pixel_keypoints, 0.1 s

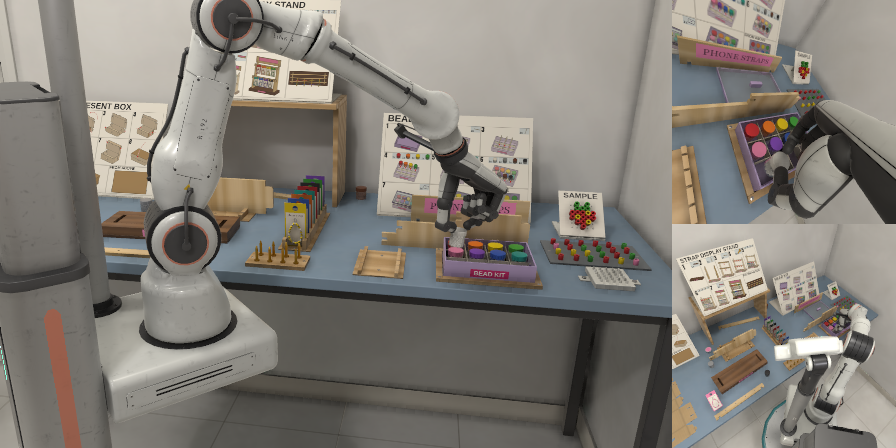R 266 17 1277, -8 94 34, 85 -12 52, 13, tips 24 42 155, 25 89 157, 9 63 92, -14 60 82, -31 59 75. Base. Camera 543, 1 -94 -34

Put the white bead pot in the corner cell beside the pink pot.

R631442504619523506626521500t500505498i500495498m500500501r500500500l501500500 B500500500
